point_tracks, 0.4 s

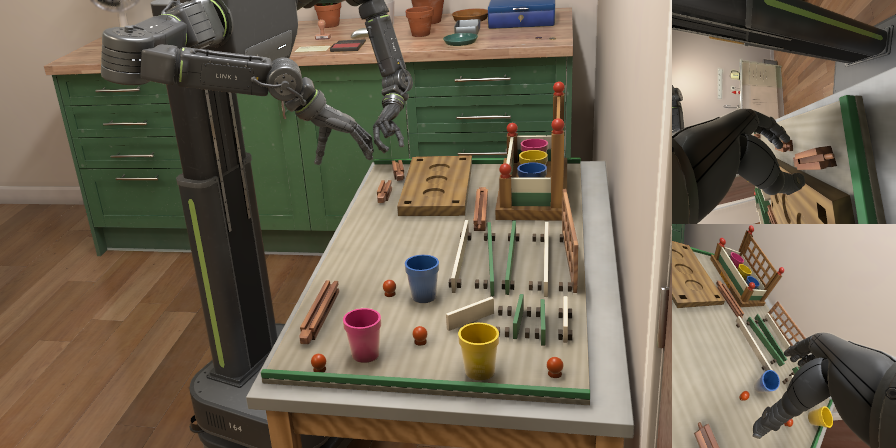R 14 -135 1671, 10 90 43, 98 -16 10, 81, tips 13 -10 103, 18 89 104, 3 90 105, -11 90 102, -24 88 86. L 161 -221 2371, 39 90 -17, 84 -28 46, 43, tips 13 -12 104, 20 -67 105, 5 -67 105, -8 -33 55, -18 -33 50. Base. Camera 910, -10 -90 -43
0: (335.6, 97.3, 1.619)
1: (317.0, 159.0, 1.666)
2: (366.4, 151.4, 1.676)
3: (0.013, -0.010, 0.103)
4: (0.018, 0.089, 0.104)
5: (0.003, 0.090, 0.105)
6: (-0.011, 0.090, 0.102)
7: (-0.024, 0.088, 0.086)
10: (374.9, 107.7, 2.391)
11: (400.7, 142.4, 2.385)
12: (382.8, 147.5, 2.356)
13: (0.013, -0.012, 0.104)
14: (0.020, -0.067, 0.105)
15: (0.005, -0.067, 0.105)
16: (-0.008, -0.033, 0.055)
17: (-0.018, -0.033, 0.050)
base: (0.000, 0.000, 0.000)

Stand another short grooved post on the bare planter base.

0: (335.7, 97.4, 1.619)
1: (317.0, 159.1, 1.666)
2: (366.5, 151.5, 1.675)
10: (382.6, 111.2, 2.397)
11: (403.7, 146.7, 2.363)
12: (382.2, 150.3, 2.353)
14: (0.020, -0.068, 0.106)
